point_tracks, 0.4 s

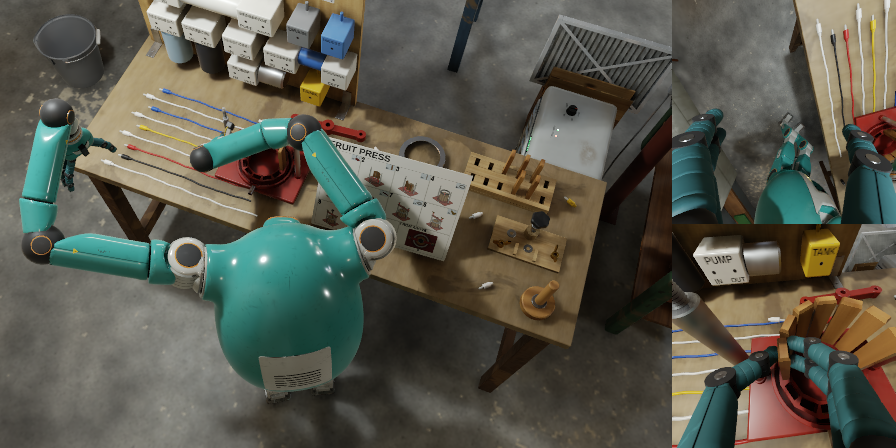R -282 -258 1934, 33 -35 88, 90 39 -18, 6, tips 0 -12 144, 12 10 146, -12 11 146. L -645 -151 1677, -3 43 90, 66 -67 34, 126, tips 0 75 145, 12 -74 147, -12 -74 147. Base. Camera 1771, 3 -44 -90
0: (222.5, 147.4, 1.828)
1: (237.9, 136.0, 1.936)
2: (245.4, 139.1, 1.931)
3: (0.000, -0.012, 0.144)
4: (0.012, 0.010, 0.146)
5: (-0.012, 0.011, 0.146)
10: (73.3, 140.4, 1.568)
11: (110.8, 147.7, 1.701)
12: (66.8, 183.5, 1.652)
13: (0.000, 0.075, 0.145)
14: (0.012, -0.074, 0.147)
15: (-0.012, -0.074, 0.147)
base: (0.000, 0.000, 0.000)

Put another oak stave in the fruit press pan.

0: (222.7, 147.6, 1.830)
1: (236.9, 135.9, 1.939)
2: (246.8, 139.9, 1.932)
3: (0.000, -0.017, 0.145)
4: (0.012, 0.015, 0.147)
5: (-0.012, 0.016, 0.146)
10: (73.3, 140.3, 1.568)
11: (110.7, 147.6, 1.701)
12: (66.8, 183.3, 1.652)
